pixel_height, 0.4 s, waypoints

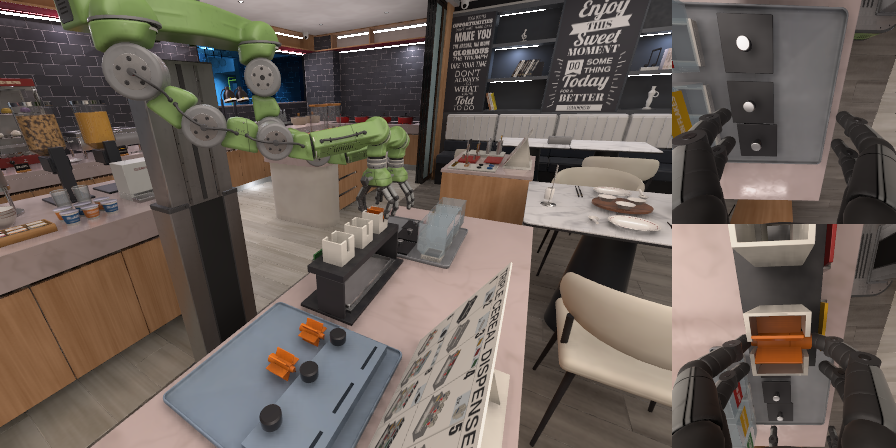R 123 359 939, 2 100 -1, -85 2 53, 61, tips 19 -43 147, 18 34 147, -18 50 147, -18 -51 147. L 225 410 1170, 0 100 0, -85 0 53, 118, tips 18 66 147, 18 -67 147, -18 -67 147, -18 67 147. Base. Camera 559, -1 39 92, 100 3 0

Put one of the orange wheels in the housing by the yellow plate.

R375214189500500500485t500504500i500494499m500500500r500500500 Lt500501500i500500500r500500500 B500500500
